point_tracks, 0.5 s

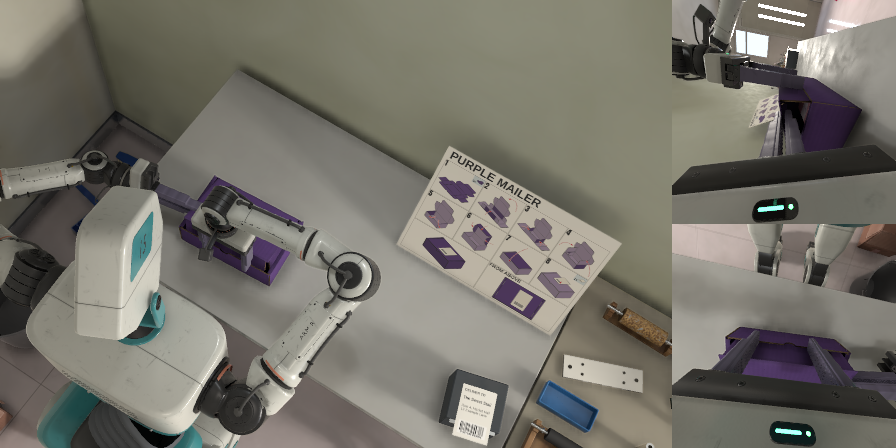R -245 68 1710, -9 40 91, -88 -47 12, 90. L -307 -31 1727, 93 38 -2, -24 62 74, 6. Base. Camera 1686, 9 -41 -91
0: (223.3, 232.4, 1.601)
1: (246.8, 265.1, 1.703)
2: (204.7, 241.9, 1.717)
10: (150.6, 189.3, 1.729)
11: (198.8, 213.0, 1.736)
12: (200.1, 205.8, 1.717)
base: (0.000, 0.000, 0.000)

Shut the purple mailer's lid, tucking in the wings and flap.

0: (224.3, 233.3, 1.609)
1: (247.6, 266.2, 1.710)
2: (205.9, 242.9, 1.725)
10: (150.5, 189.0, 1.729)
11: (198.4, 214.6, 1.742)
12: (200.3, 203.4, 1.713)
